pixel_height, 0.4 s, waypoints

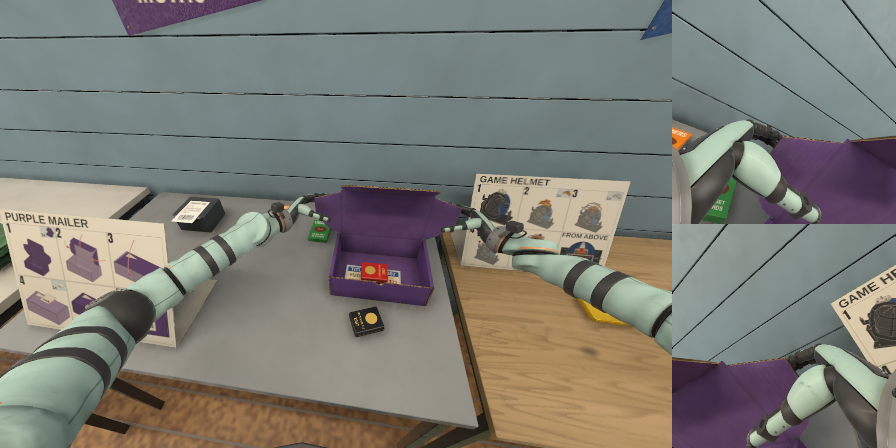R 281 420 485, -93 17 33, 34 0 94, 81, tips 13 -11 103, 18 90 104, 3 89 105. L -35 420 534, 98 18 6, 6 0 -100, 81, tips 13 10 103, 18 -89 104, 3 -90 105. Base. Head 9 35. Camera 598, -1 67 74, 100 2 0

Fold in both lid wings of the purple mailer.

R433215176500500500500t500500500i500500500m500500500 L336208177t500500500i500500500m500500500 B500500500 E499500
